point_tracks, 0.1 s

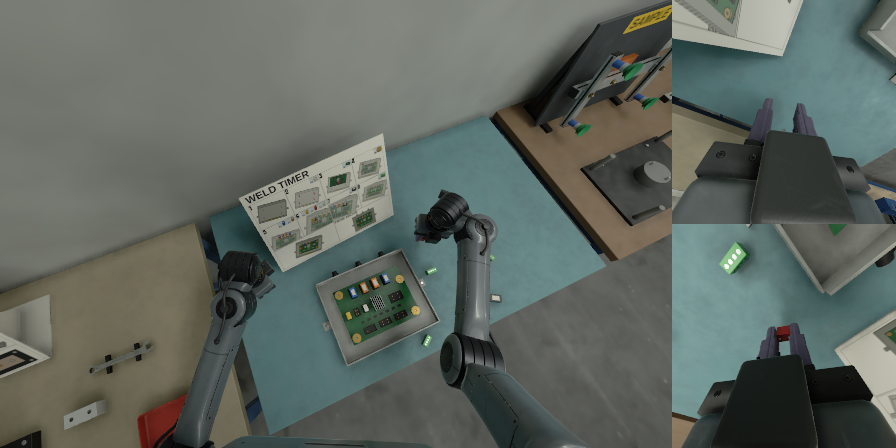R 275 41 853, 0 36 93, -99 -14 5, 19. L -203 169 768, 0 36 93, 65 71 -27, 32. Base. Camera 1714, 0 -36 -93
0: (435.3, 222.4, 0.741)
1: (428.1, 236.8, 0.852)
2: (415.8, 235.1, 0.854)
10: (251.7, 274.5, 0.656)
11: (269.1, 289.3, 0.761)
12: (258.5, 275.4, 0.775)
base: (0.000, 0.000, 0.000)

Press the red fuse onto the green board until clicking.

0: (424.4, 225.2, 0.713)
1: (416.8, 240.4, 0.823)
2: (407.5, 237.9, 0.826)
10: (251.4, 274.7, 0.656)
11: (268.7, 289.4, 0.761)
12: (258.2, 275.5, 0.775)
